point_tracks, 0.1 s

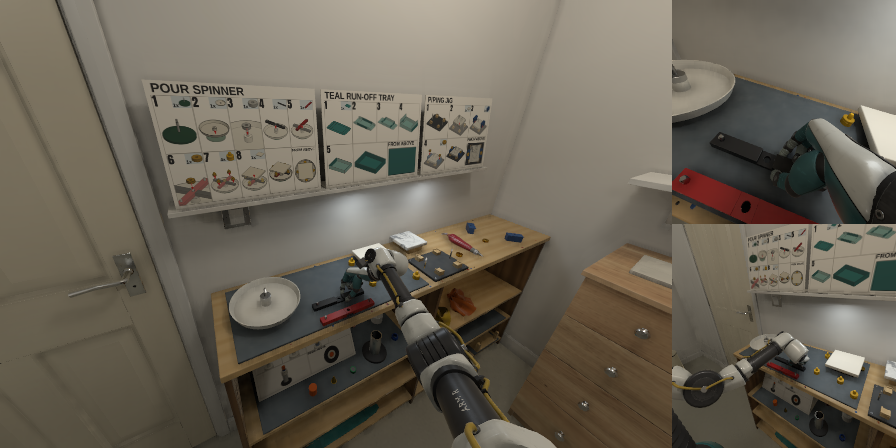R 33 248 853, -41 89 21, -46 -40 79, 10, tips 16 29 125, 16 65 125, 6 43 75, -10 40 66, -21 39 60. Base. Head -38 24. Camera 618, 2 -90 -44
0: (359.2, 264.5, 0.828)
1: (346.6, 296.5, 0.840)
2: (342.4, 291.1, 0.865)
3: (0.016, 0.029, 0.125)
4: (0.016, 0.065, 0.125)
5: (0.006, 0.043, 0.075)
6: (-0.010, 0.040, 0.066)
7: (-0.021, 0.039, 0.060)
base: (0.000, 0.000, 0.000)
head: (-0.655, 0.419)

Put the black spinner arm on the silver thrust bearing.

0: (359.1, 264.6, 0.828)
1: (345.8, 295.6, 0.845)
2: (343.0, 292.0, 0.861)
3: (0.018, 0.055, 0.115)
4: (0.020, 0.041, 0.115)
5: (0.006, 0.043, 0.072)
6: (-0.010, 0.040, 0.063)
7: (-0.020, 0.039, 0.057)
